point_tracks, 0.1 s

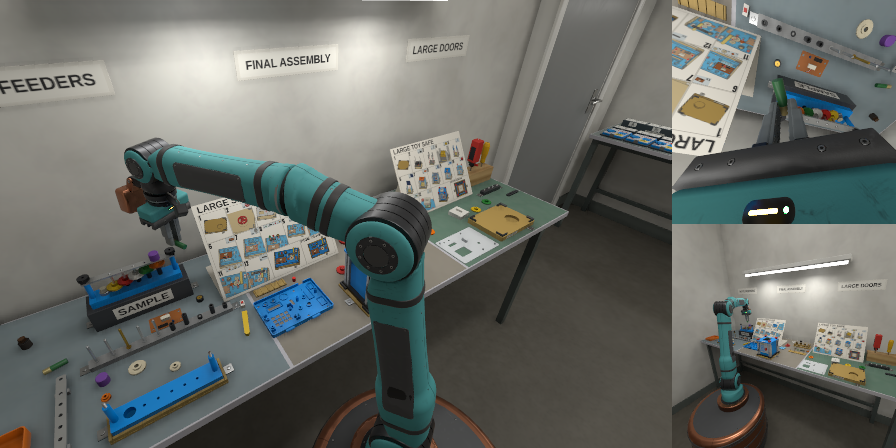R -423 38 872, -8 79 61, -44 52 -73, 12. Base. Camera 771, 1 -83 -56
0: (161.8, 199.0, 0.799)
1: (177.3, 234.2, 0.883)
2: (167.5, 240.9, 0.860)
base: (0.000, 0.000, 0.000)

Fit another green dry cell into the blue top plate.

0: (186.1, 197.6, 0.804)
1: (198.8, 234.4, 0.882)
2: (192.0, 238.0, 0.869)
